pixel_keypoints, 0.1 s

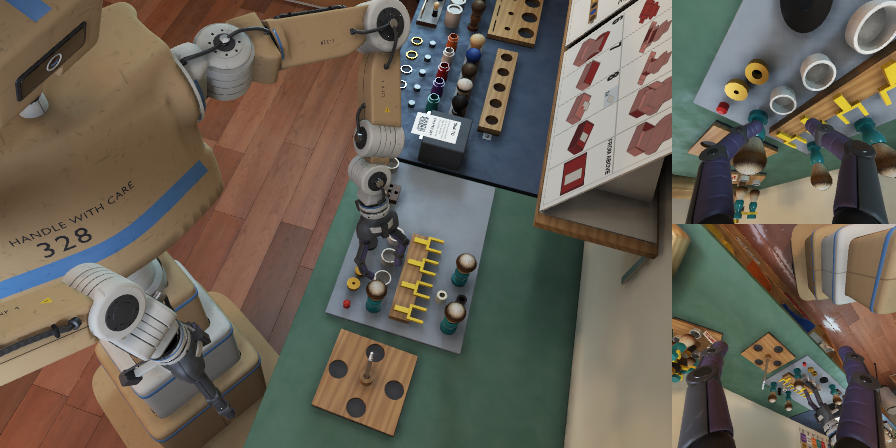R -197 227 893, 17 45 88, -46 -75 48, 126, tips 0 -74 146, 0 74 147. L 104 93 1227, 17 80 57, 88 -38 27, 50, tips 0 33 146, 0 -33 147. Base. Camera 1151, 2 -54 -84

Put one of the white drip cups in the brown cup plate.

R344685500t500500500i500500500 L540499505558557504534574506t500500500i500500500 B500500500
